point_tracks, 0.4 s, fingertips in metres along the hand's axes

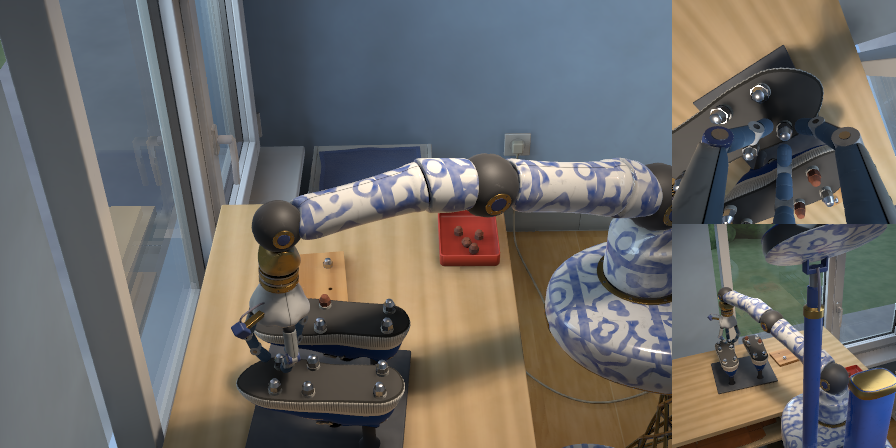R -87 207 1559, -2 81 58, -40 -54 74, 30, tips 0 -23 146, 20 12 147, -19 12 146. Base. Camera 1278, -6 -80 -60
0: (278.3, 295.5, 1.489)
1: (285.4, 364.1, 1.541)
2: (274.1, 344.0, 1.577)
3 thumb: (0.000, -0.023, 0.146)
4 index: (0.020, 0.012, 0.147)
5 middle: (-0.019, 0.012, 0.146)
base: (0.000, 0.000, 0.000)

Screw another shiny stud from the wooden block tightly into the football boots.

0: (278.3, 295.3, 1.490)
1: (294.9, 357.0, 1.555)
2: (264.9, 350.8, 1.565)
3 thumb: (0.000, -0.022, 0.146)
4 index: (0.020, 0.011, 0.147)
5 middle: (-0.019, 0.012, 0.147)
